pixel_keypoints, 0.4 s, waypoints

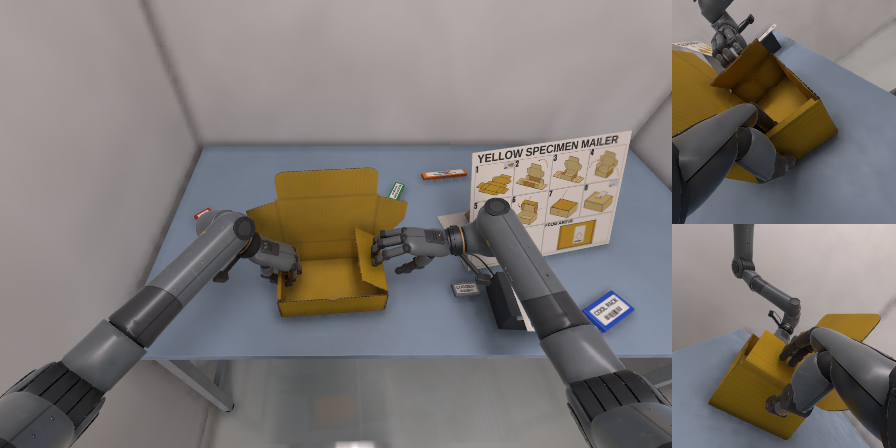R 120 91 725, -62 50 60, -78 -41 -47, 58, tips 17 10 123, 27 84 125, 6 85 124, -16 85 121. L -126 137 780, 0 64 77, -100 6 -5, 3, tips 17 -34 122, 24 -54 124, 6 -54 123, -13 -55 120. Base. Head 0 50. Camera 1493, 0 -65 -76

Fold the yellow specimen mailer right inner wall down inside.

R589520513560567512534549506t500499500i500501500m500500500r500500500 L440545515445586512450586512t503476491i499515493m500508497r500502499 B500500500
